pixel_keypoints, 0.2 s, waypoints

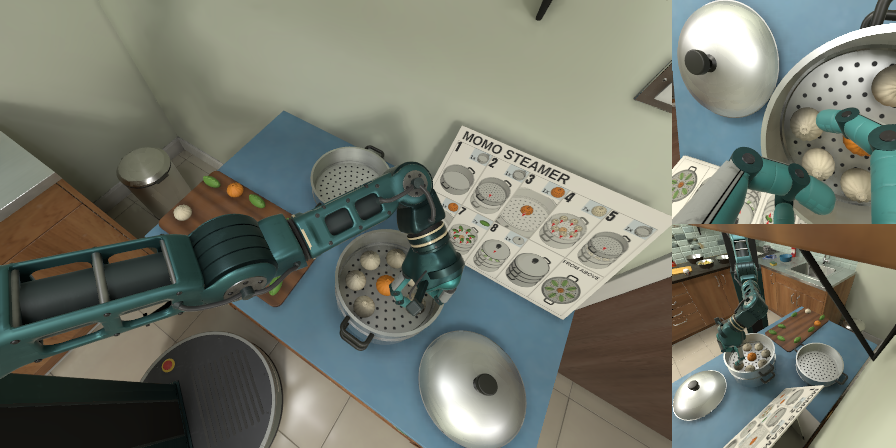R 175 142 577, 15 69 71, -51 -55 65, 58, tips 0 29 106, 35 20 152, -36 21 153. Base. Camera 739, 1 -49 -87

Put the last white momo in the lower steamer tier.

R596551489606630494579589488t500500500i500500500m500500500 B500500500
